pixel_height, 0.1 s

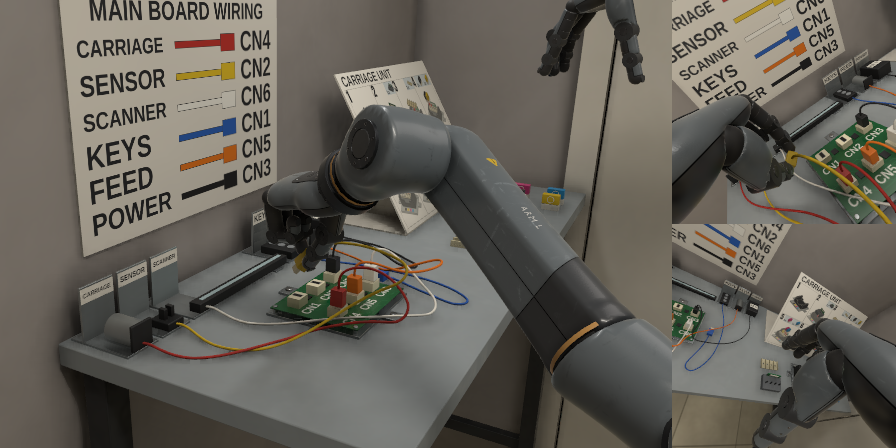R 326 69 876, 0 100 0, -65 0 76, 96, tips 17 -13 122, 29 106 124, 6 107 125, -18 107 121. L -28 271 727, -8 94 33, 75 27 -60, 0, tips 11 -35 123, 25 -59 124, 6 -44 64, -13 -42 57. Base. Camera 378, 1 31 95, 100 -3 0

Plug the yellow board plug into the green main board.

R590068309500500500500 L304242109509477474501t508475490i498524488m500500500r500501501 B500500500
